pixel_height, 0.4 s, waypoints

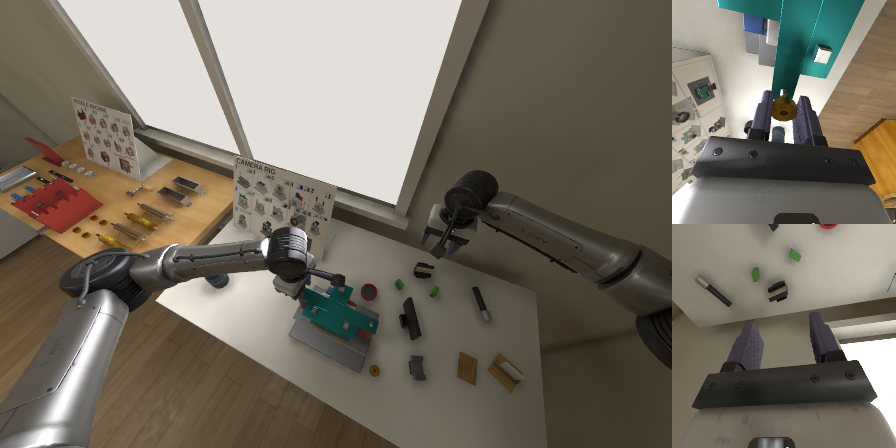R 263 489 310, 0 100 0, -91 0 42, 58. L -92 548 214, 0 100 -1, -42 -1 -91, 27. Base. Camera 779, 0 80 60, 100 0 0

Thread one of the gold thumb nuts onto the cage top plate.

R437241290 L299286227500500500473 B500500500
